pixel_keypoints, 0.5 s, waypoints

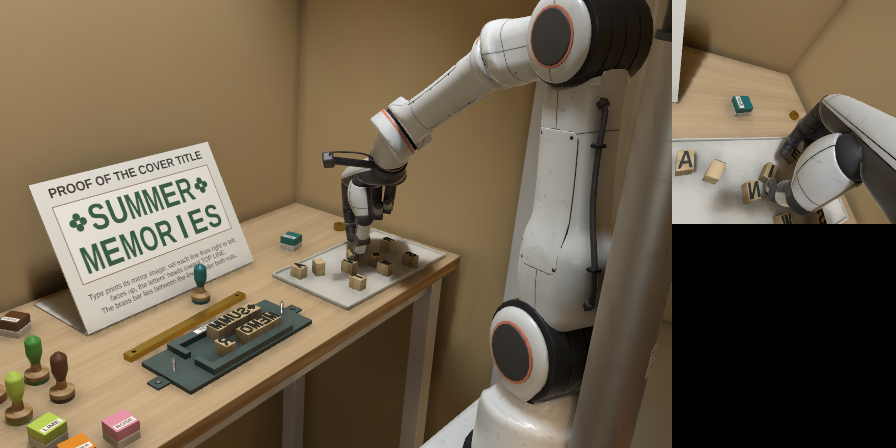R 37 30 1328, -7 91 41, -21 -42 88, 20, tips 21 38 177, 22 97 178, 9 62 105, -14 57 94, -30 55 84. Base. Camera 571, 5 -93 -37

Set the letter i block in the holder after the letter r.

R523448505520541507516528503t500504499i500495500m500500500r499500498l500500499 B500500500
